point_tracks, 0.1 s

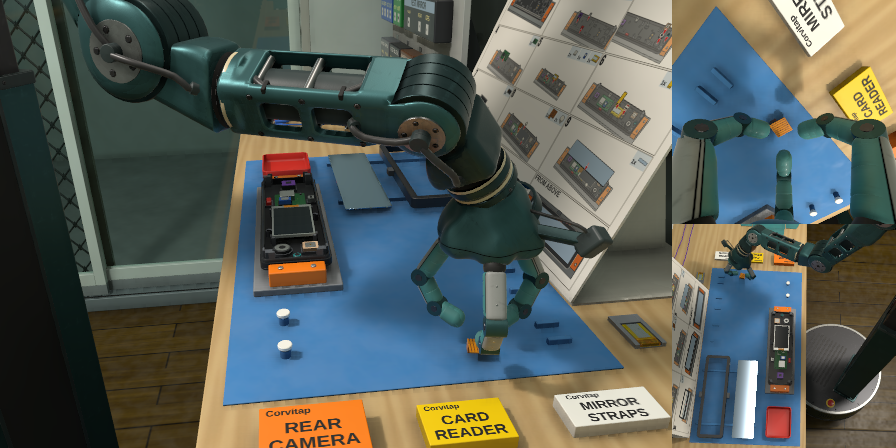R 144 109 581, 2 93 36, -90 17 -39, 35, tips 0 -26 137, 22 13 136, -22 13 136. Base. Camera 370, -2 -91 -41
0: (488.7, 219.9, 0.537)
1: (501.1, 325.9, 0.592)
2: (456.4, 339.2, 0.570)
3: (0.000, -0.026, 0.137)
4: (0.022, 0.013, 0.136)
5: (-0.022, 0.013, 0.136)
base: (0.000, 0.000, 0.000)

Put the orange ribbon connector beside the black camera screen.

0: (488.2, 234.1, 0.542)
1: (500.5, 337.7, 0.597)
2: (456.3, 351.7, 0.575)
